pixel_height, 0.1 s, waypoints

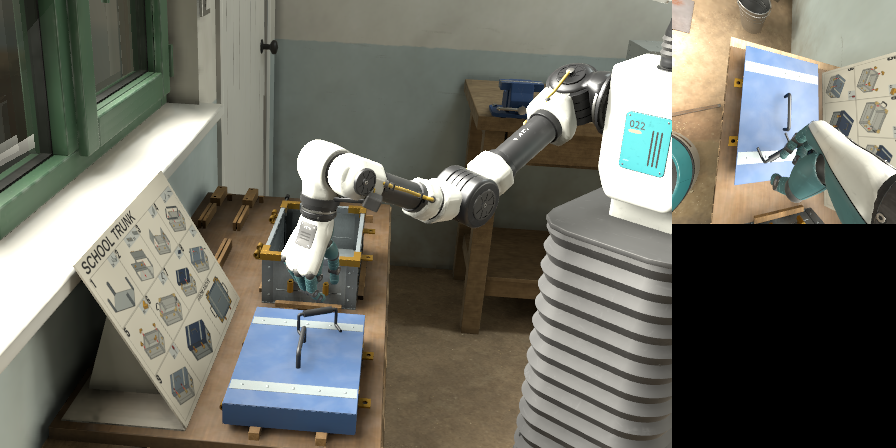R 11 609 1191, 29 86 42, -54 51 -67, 13, tips 15 27 124, 15 67 126, 6 44 74, -10 40 66, -22 39 60. Base. Camera 765, 2 38 92, 100 -4 0

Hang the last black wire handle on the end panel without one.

R324286153491528494501t500500500i500500500m500500500r500499499l500500500 B500500500
